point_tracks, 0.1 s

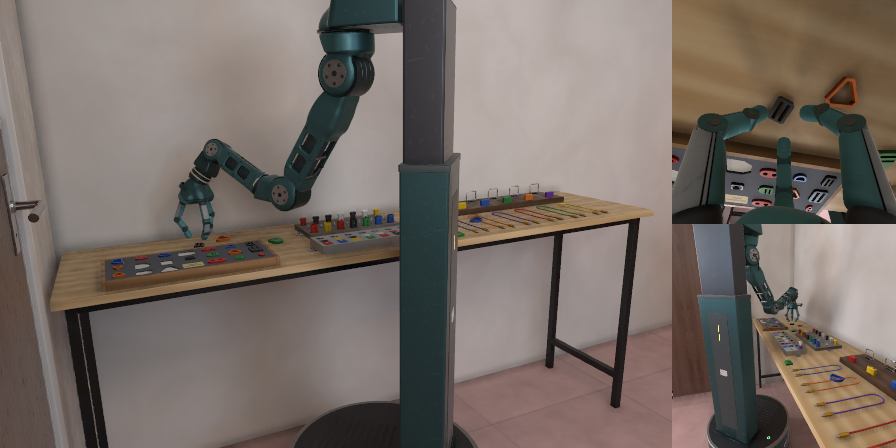R -396 26 1565, 3 97 23, 99 -5 10, 44, tips 0 -30 153, 26 15 153, -26 15 152. Base. Camera 426, -3 -97 -24
0: (195.0, 191.3, 1.537)
1: (187.5, 232.5, 1.562)
2: (210.0, 231.3, 1.568)
3: (0.000, -0.030, 0.153)
4: (0.026, 0.015, 0.153)
5: (-0.026, 0.015, 0.152)
base: (0.000, 0.000, 0.000)

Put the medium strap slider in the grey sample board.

0: (195.4, 196.0, 1.540)
1: (187.9, 237.1, 1.565)
2: (210.4, 235.8, 1.572)
3: (0.000, -0.030, 0.152)
